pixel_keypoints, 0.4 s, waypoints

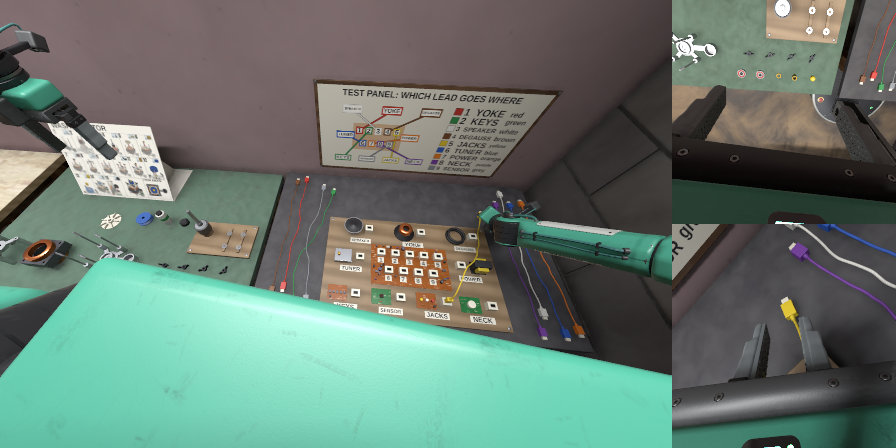R 561 -29 819, 35 -23 91, 75 65 -12, 30. L -504 -151 443, 0 53 85, 98 17 -11, 110. Base. Camera 762, 0 -53 -85

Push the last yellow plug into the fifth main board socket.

R660499532643482529657489523 L171289500
